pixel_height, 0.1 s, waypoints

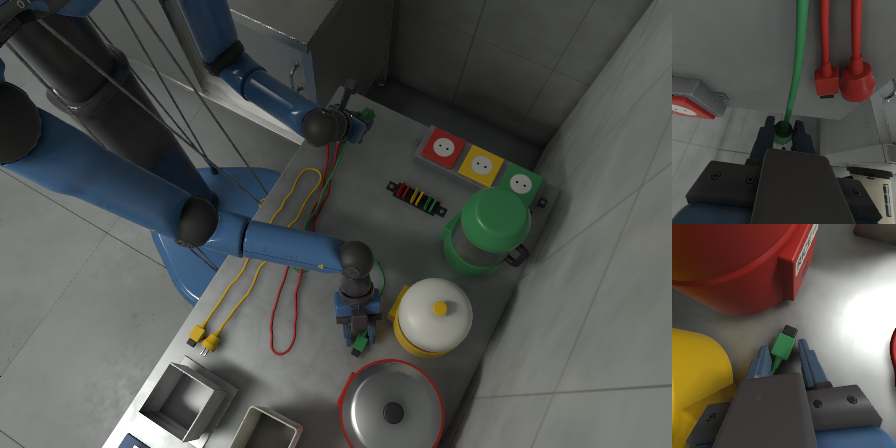R 12 1153 142, 4 83 -56, -100 -1 -9, 40. L 25 1104 652, 40 76 51, -79 0 62, 27. Base. Camera 1174, -3 94 33, 100 4 0

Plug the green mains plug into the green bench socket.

R359336021500501500502 L361120069500501500483 B499499500
